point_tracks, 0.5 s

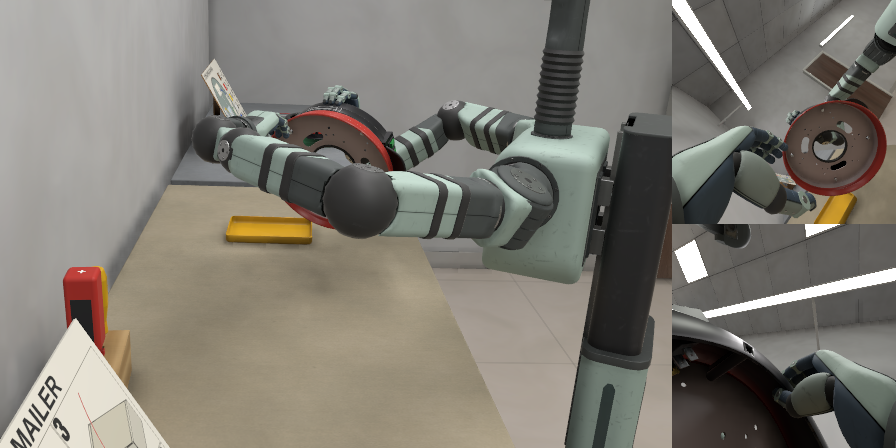R 0 -223 1429, -42 18 -89, 10 -97 -24, 0, tips 12 40 101, 18 50 104, 4 51 104, -10 50 101. L -103 -127 1274, 21 46 86, -27 88 -40, 60, tips 13 -3 104, 18 -76 105, 3 -75 105, -10 -76 102. Base. Camera 611, 5 -94 -33
0: (359.0, 105.5, 1.535)
1: (334.6, 113.1, 1.431)
2: (335.5, 102.7, 1.426)
3: (0.012, 0.040, 0.101)
4: (0.018, 0.050, 0.104)
5: (0.004, 0.051, 0.104)
6: (-0.010, 0.050, 0.101)
10: (254.5, 108.4, 1.170)
11: (268.3, 169.1, 1.258)
12: (282.2, 130.5, 1.290)
13: (0.013, -0.003, 0.104)
14: (0.018, -0.076, 0.105)
15: (0.003, -0.075, 0.105)
16: (-0.010, -0.076, 0.102)
base: (0.000, 0.000, 0.000)

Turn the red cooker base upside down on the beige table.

0: (359.2, 105.0, 1.535)
1: (334.7, 112.6, 1.430)
2: (335.7, 102.3, 1.426)
3: (0.015, 0.057, 0.092)
4: (0.017, 0.036, 0.098)
5: (0.003, 0.048, 0.102)
6: (-0.010, 0.046, 0.099)
10: (257.4, 114.3, 1.183)
11: (280.9, 158.0, 1.287)
12: (288.5, 120.5, 1.300)
13: (0.013, -0.010, 0.104)
14: (0.018, -0.071, 0.105)
15: (0.003, -0.072, 0.105)
16: (-0.010, -0.070, 0.102)
